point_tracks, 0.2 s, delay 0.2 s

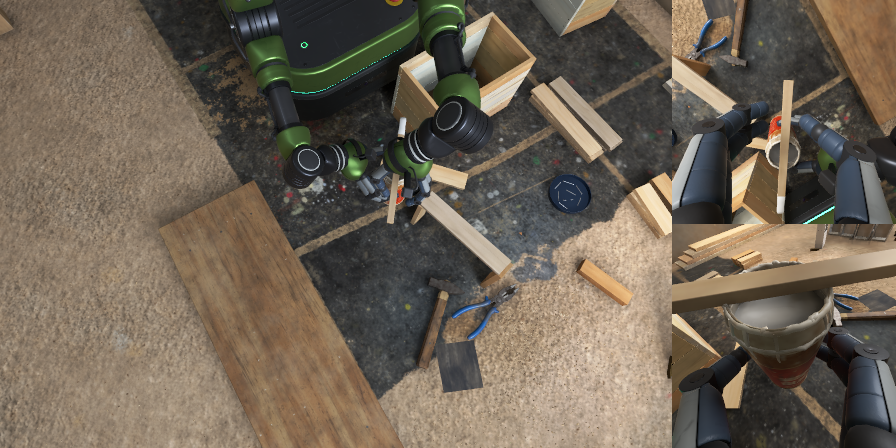R 135 -102 1111, 84 37 41, -27 92 -29, 56, tips 0 -37 145, 12 36 147, -12 38 146. L 127 -62 962, -4 49 87, -98 -18 6, 33, tips 0 26 145, 12 -24 147, -12 -24 147. Camera 1233, 0 -30 -95
0: (350.6, 157.9, 1.062)
1: (396.3, 165.3, 1.122)
2: (388.7, 194.3, 1.100)
3: (0.000, -0.037, 0.145)
4: (0.012, 0.036, 0.147)
5: (-0.012, 0.038, 0.146)
10: (407.4, 156.6, 0.857)
11: (384.5, 190.4, 0.963)
12: (410.3, 195.0, 0.960)
13: (0.000, 0.026, 0.145)
14: (0.012, -0.024, 0.147)
15: (-0.012, -0.024, 0.147)

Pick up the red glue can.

0: (350.5, 157.6, 1.061)
1: (395.6, 167.8, 1.119)
2: (389.4, 191.3, 1.101)
3: (0.000, -0.003, 0.134)
4: (0.012, 0.007, 0.139)
5: (-0.012, 0.008, 0.139)
10: (402.9, 163.8, 0.886)
11: (381.2, 196.0, 0.992)
12: (406.6, 200.0, 0.990)
13: (0.000, 0.026, 0.146)
14: (0.012, -0.025, 0.147)
15: (-0.012, -0.025, 0.147)
